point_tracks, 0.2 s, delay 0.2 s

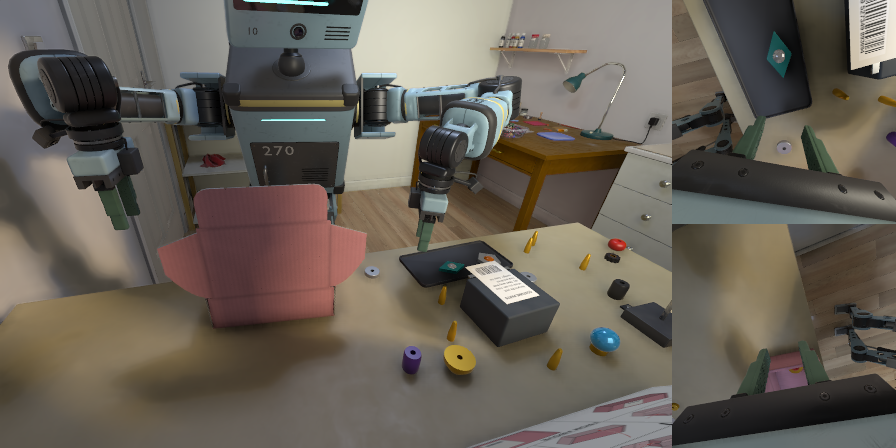R -360 -15 552, -1 87 50, -16 -49 86, 40. L 193 33 720, -7 87 48, -18 46 -87, 51. Base. Camera 476, 2 -87 -49
0: (100.8, 145.4, 0.493)
1: (118.1, 223.1, 0.526)
2: (132.0, 206.6, 0.578)
10: (432.6, 188.0, 0.662)
11: (422.0, 246.0, 0.689)
12: (420.3, 230.0, 0.751)
base: (0.000, 0.000, 0.000)

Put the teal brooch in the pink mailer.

0: (101.0, 145.8, 0.493)
1: (118.2, 223.4, 0.526)
2: (132.1, 206.8, 0.578)
10: (464.0, 190.0, 0.680)
11: (453.2, 246.3, 0.708)
12: (451.3, 230.7, 0.768)
